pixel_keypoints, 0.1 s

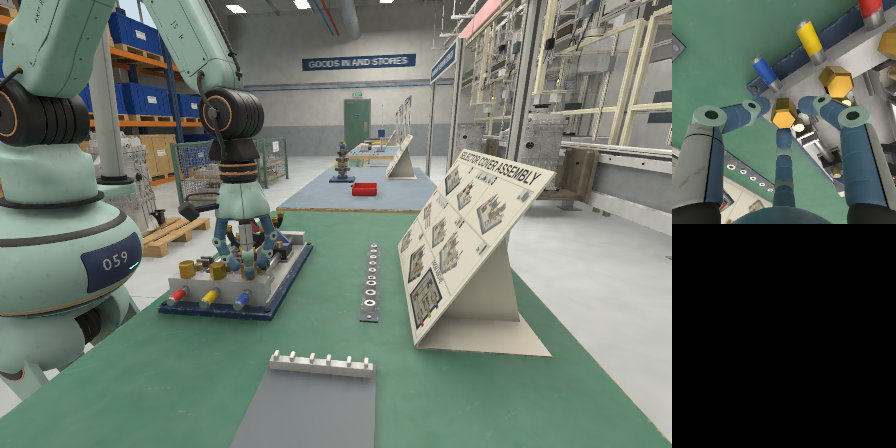R -155 71 557, 2 96 29, -31 -27 91, 33, tips 0 -25 146, 22 13 147, -21 12 147. Base. Camera 1120, -2 -96 -29

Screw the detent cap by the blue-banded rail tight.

R405460500417567501408550500t500500500i500500500m500500500 B500500500
